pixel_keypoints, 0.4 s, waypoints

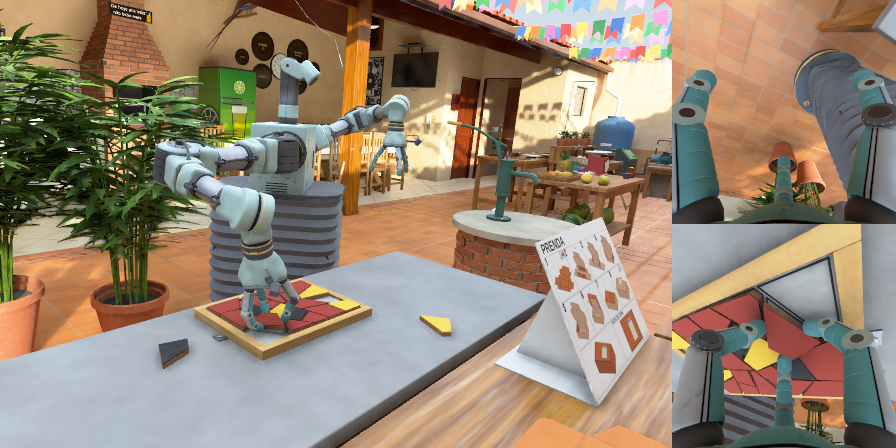R -137 192 965, 8 90 42, -99 3 13, 44, tips 0 -29 146, 27 16 147, -26 15 147. L 220 -210 1817, -6 97 23, 19 23 -95, 142, tips 0 82 147, 71 -41 147, -71 -41 147. Base. Camera 454, 6 -97 -23

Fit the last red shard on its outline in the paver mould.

R425562501451636499416637501t500496500i504502500m497502500 L558372501 B500500500
